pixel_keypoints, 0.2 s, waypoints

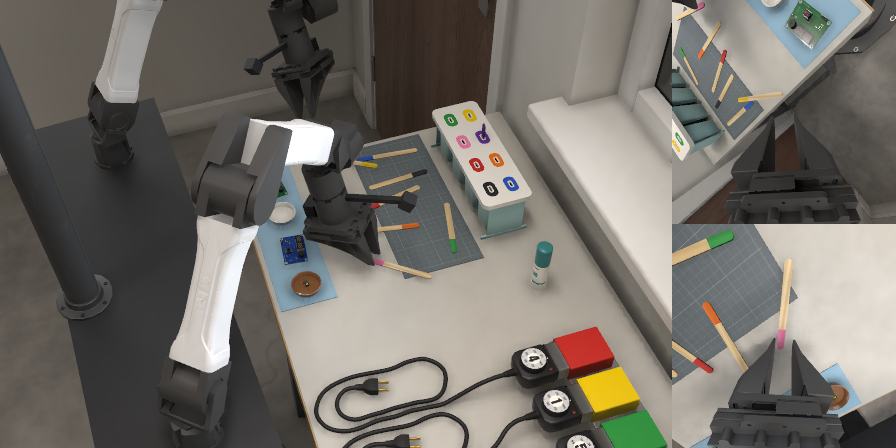R 61 51 1489, 25 70 66, -39 70 -60, 23. L -57 -204 1654, 31 87 38, -84 6 55, 27. Camera 1171, -5 -66 -75

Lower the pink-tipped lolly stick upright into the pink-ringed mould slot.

R519471504540536503532560505 L447242500458336500478330500
